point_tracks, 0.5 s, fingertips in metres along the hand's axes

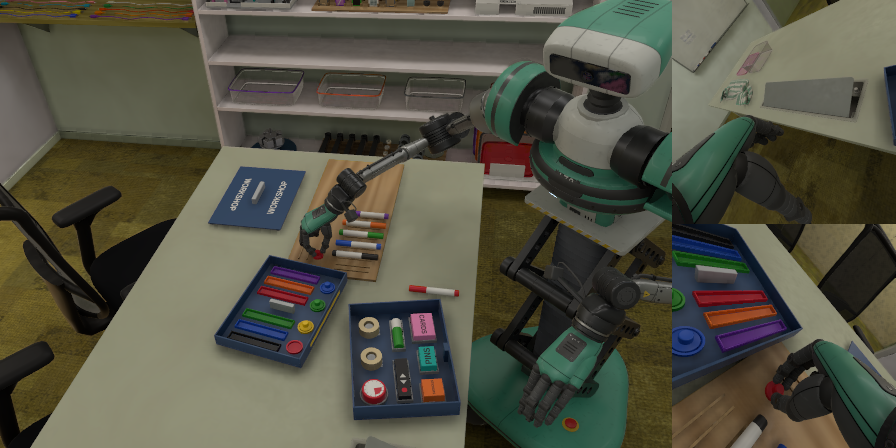R -50 70 1766, 6 77 63, -99 14 -8, 9, tips 15 34 125, 24 59 126, 7 58 126, -10 40 66, -22 39 60. L 365 290 1118, 5 78 63, 79 -42 46, 96, tips 15 12 123, 21 -106 124, 4 -106 125, -13 -107 122, -28 -104 102. Base. Camera 1196, -6 -77 -63
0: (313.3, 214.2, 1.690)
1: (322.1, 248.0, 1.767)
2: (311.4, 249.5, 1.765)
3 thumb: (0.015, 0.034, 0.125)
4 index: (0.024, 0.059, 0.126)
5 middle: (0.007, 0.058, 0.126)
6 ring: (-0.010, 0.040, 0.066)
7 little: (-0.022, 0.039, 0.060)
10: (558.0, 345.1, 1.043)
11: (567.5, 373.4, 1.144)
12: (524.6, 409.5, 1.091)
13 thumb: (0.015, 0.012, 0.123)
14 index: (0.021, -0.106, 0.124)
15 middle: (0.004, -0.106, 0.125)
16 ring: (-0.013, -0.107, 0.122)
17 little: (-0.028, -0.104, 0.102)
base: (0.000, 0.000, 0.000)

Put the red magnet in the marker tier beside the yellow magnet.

0: (313.3, 214.2, 1.691)
1: (320.4, 248.2, 1.767)
2: (313.2, 249.2, 1.765)
3 thumb: (0.016, 0.047, 0.121)
4 index: (0.023, 0.055, 0.124)
5 middle: (0.006, 0.051, 0.123)
6 ring: (-0.010, 0.040, 0.063)
7 little: (-0.021, 0.040, 0.058)
10: (558.0, 345.2, 1.043)
11: (567.5, 373.5, 1.144)
12: (524.6, 409.5, 1.091)
